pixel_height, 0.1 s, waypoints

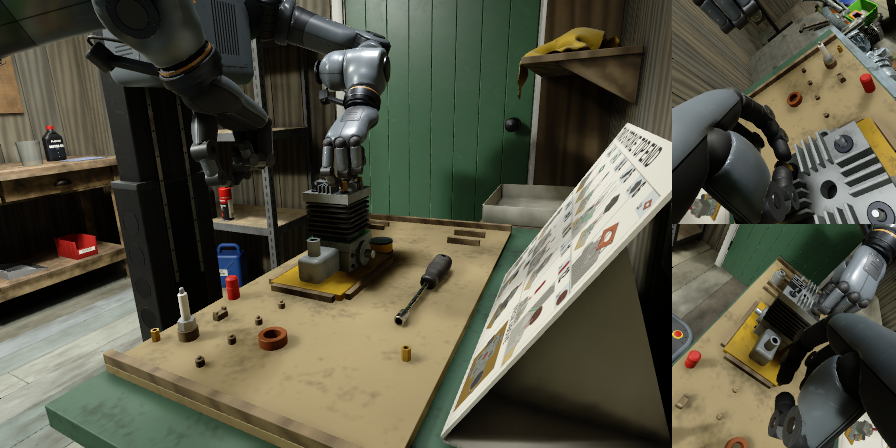R -131 85 512, 0 100 0, 49 0 87, 0, tips 17 34 107, 25 58 109, 6 44 75, -13 40 67. L 8 124 698, 0 100 1, 38 -1 93, 0, tips 18 -36 107, 25 -57 108, 6 -44 65, -13 -41 58. Base. Camera 301, -1 26 96, 100 5 0

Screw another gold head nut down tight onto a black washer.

R235186216500500500500t500500500i500500499m500500499r500500498 L345185177500525500500t501493497i500504496m500500500r500500500 B500500499
